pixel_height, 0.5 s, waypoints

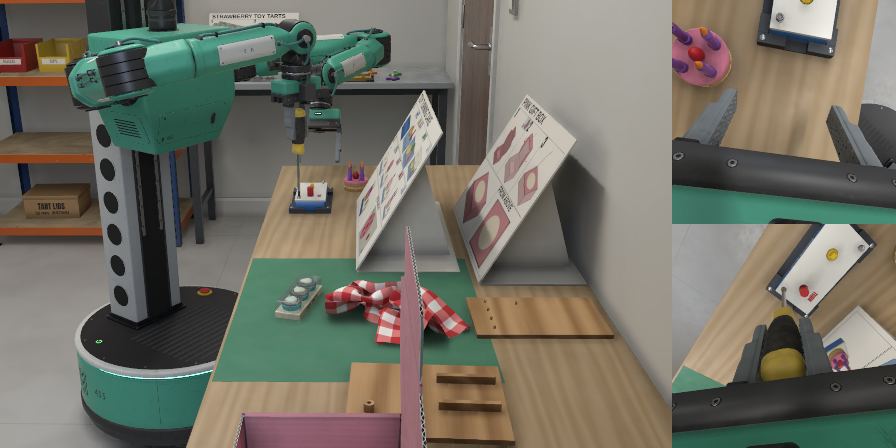R -90 401 1735, -1 100 0, 69 1 73, 29. L -50 514 1946, -2 87 -50, -100 0 3, 86. Base. Camera 582, 0 34 94, 100 1 0

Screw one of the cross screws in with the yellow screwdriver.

R297134177499621500472 L317156069502500500500 B500500500
